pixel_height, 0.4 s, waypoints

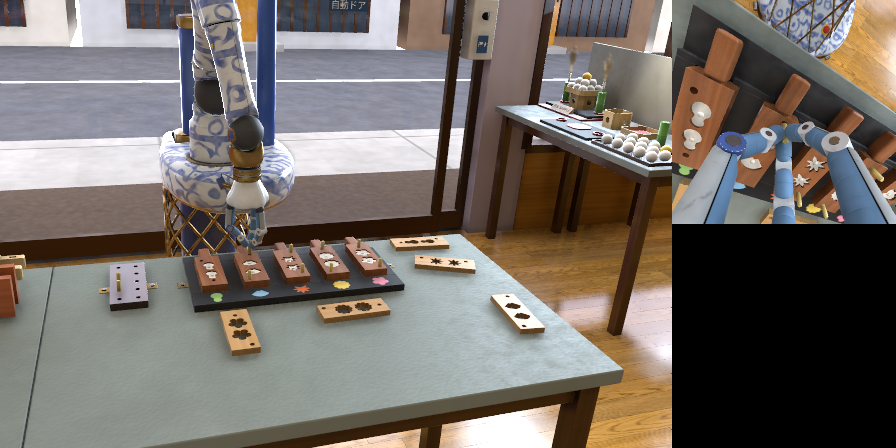R -164 599 1357, 3 100 4, 95 -4 30, 2, tips 0 -8 145, 9 5 146, -8 4 146. Base. Camera 664, 2 37 93, 100 -5 0

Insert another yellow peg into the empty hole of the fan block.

R248244057500500500499t500513493i482492489m518491488
